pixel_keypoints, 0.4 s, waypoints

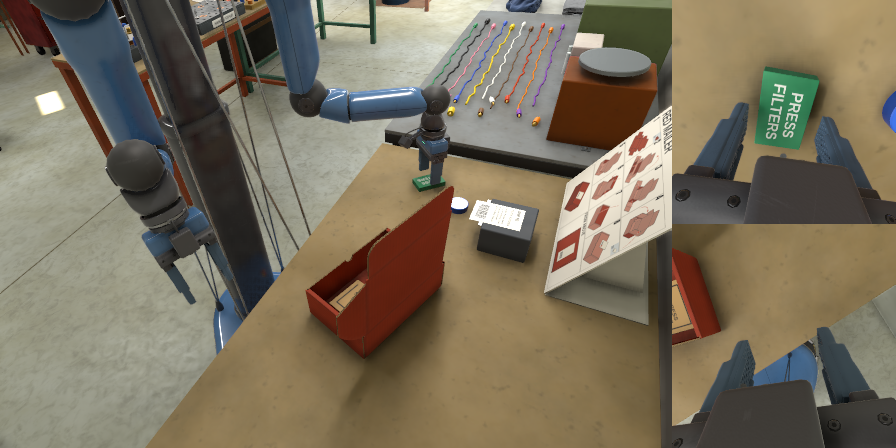R -217 100 712, 33 83 44, -78 51 -36, 60. L 268 -146 1205, 9 74 67, 27 63 -73, 64. Base. Camera 763, -9 -74 -67

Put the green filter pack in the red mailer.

R336499501392568500350607499 L594380515597445514586422513 B500500499
